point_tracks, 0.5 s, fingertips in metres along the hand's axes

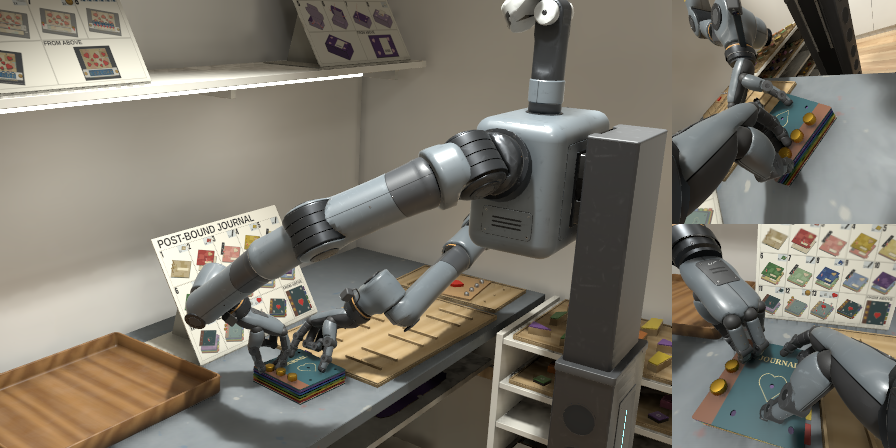R -58 289 1763, -39 91 -13, -66 -18 73, 54, tips 19 -2 123, 28 92 125, 6 44 74, -13 41 65. L -139 297 1721, 2 96 29, -91 14 -38, 16, tips 13 -31 123, 25 -63 123, 6 -64 123, -13 -41 59. Base. Camera 806, 3 -96 -27
0: (329.9, 306.1, 1.779)
1: (318.9, 362.9, 1.736)
2: (297.1, 352.5, 1.790)
3 thumb: (0.019, -0.002, 0.123)
4 index: (0.028, 0.092, 0.125)
5 middle: (0.006, 0.044, 0.074)
6 ring: (-0.013, 0.041, 0.065)
10: (266.4, 311.5, 1.686)
11: (261.0, 366.1, 1.714)
12: (276.9, 362.7, 1.728)
13 thumb: (0.013, -0.031, 0.123)
14 index: (0.025, -0.063, 0.123)
15 middle: (0.006, -0.064, 0.123)
16 ring: (-0.013, -0.041, 0.059)
base: (0.000, 0.000, 0.000)

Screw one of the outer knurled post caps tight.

0: (329.4, 309.6, 1.780)
1: (318.6, 366.6, 1.740)
2: (297.4, 356.3, 1.793)
3 thumb: (0.016, -0.001, 0.124)
4 index: (0.027, 0.093, 0.125)
6 ring: (-0.013, 0.041, 0.066)
10: (270.1, 314.6, 1.685)
11: (269.0, 371.8, 1.702)
12: (270.8, 362.1, 1.743)
13 thumb: (0.017, -0.032, 0.124)
14 index: (0.025, -0.068, 0.125)
15 middle: (0.006, -0.071, 0.125)
16 ring: (-0.013, -0.040, 0.067)
base: (0.000, 0.000, 0.001)
